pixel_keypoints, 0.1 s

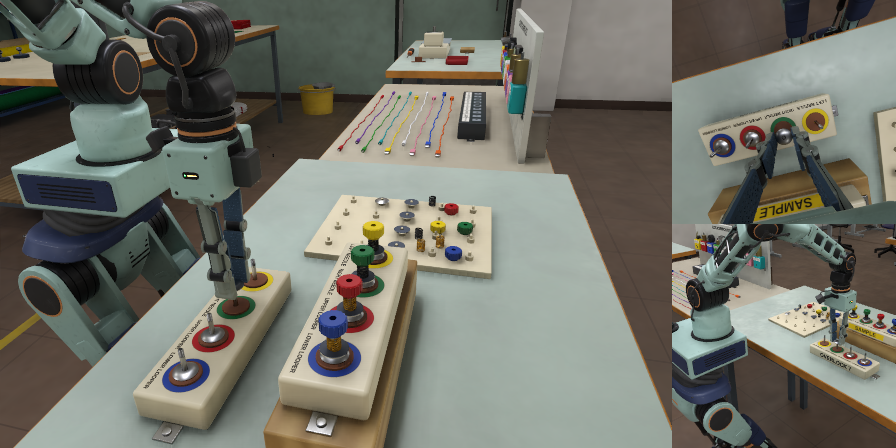R -132 64 609, 4 89 46, 26 -45 85, 27. Base. Camera 1277, -3 -89 -46

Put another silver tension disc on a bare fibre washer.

R381447503388590506404563499 B500500500
